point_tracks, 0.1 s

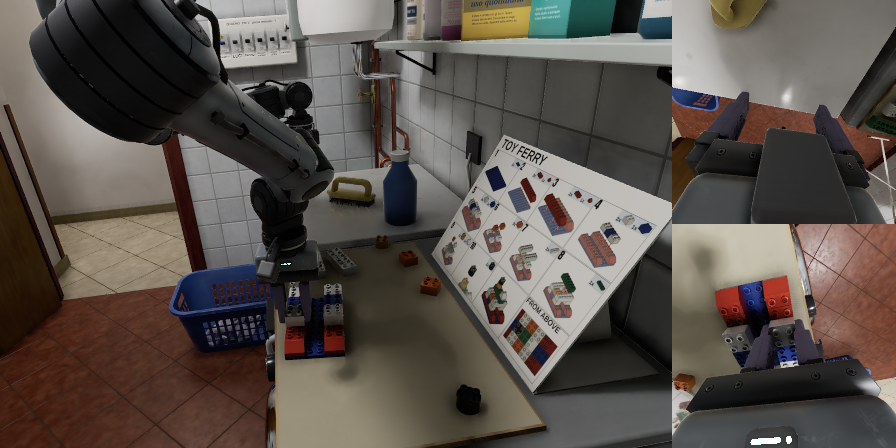R -69 148 712, 7 91 41, -100 7 2, 30. L -85 -143 1177, 7 91 40, 17 39 -91, 94. Base. Camera 474, -7 -91 -40
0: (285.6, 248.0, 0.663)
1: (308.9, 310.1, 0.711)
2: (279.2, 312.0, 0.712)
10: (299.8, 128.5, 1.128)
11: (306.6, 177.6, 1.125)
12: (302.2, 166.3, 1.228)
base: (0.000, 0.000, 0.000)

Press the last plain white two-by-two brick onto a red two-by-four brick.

0: (286.3, 251.1, 0.666)
1: (300.4, 313.6, 0.714)
2: (288.5, 314.3, 0.715)
10: (299.7, 128.1, 1.129)
11: (306.4, 177.2, 1.126)
12: (302.1, 165.9, 1.229)
